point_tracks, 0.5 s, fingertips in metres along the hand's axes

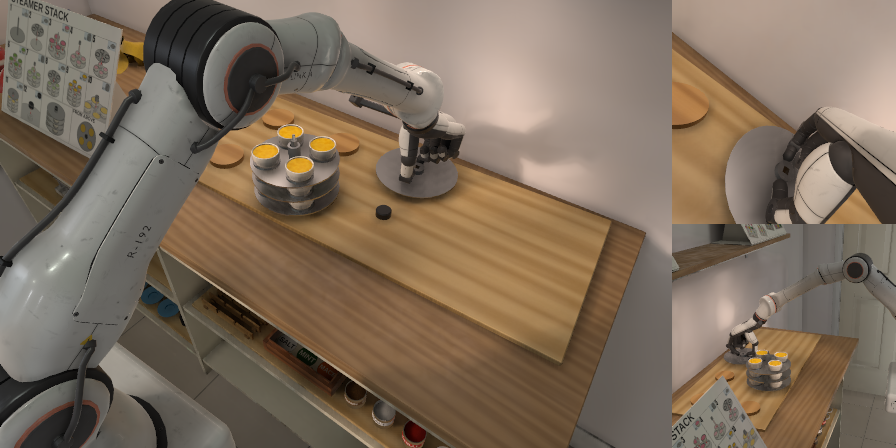R 178 -118 1032, 0 71 70, 54 -59 60, 18, tips 23 36 155, 25 90 157, 9 62 105, -14 57 94, -30 55 84. Base. Camera 1514, 1 -71 -70
0: (422.9, 122.8, 0.947)
1: (411.8, 174.1, 1.021)
2: (419.5, 165.0, 1.043)
3 thumb: (0.023, 0.036, 0.155)
4 index: (0.025, 0.090, 0.157)
5 middle: (0.009, 0.062, 0.105)
6 ring: (-0.014, 0.057, 0.094)
7 little: (-0.030, 0.055, 0.084)
base: (0.000, 0.000, 0.000)

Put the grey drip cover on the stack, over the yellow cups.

0: (422.7, 123.3, 0.948)
1: (413.5, 172.3, 1.027)
2: (417.5, 167.6, 1.039)
3 thumb: (0.026, 0.055, 0.149)
4 index: (0.028, 0.075, 0.149)
5 middle: (0.009, 0.062, 0.100)
6 ring: (-0.014, 0.057, 0.090)
7 little: (-0.029, 0.056, 0.080)
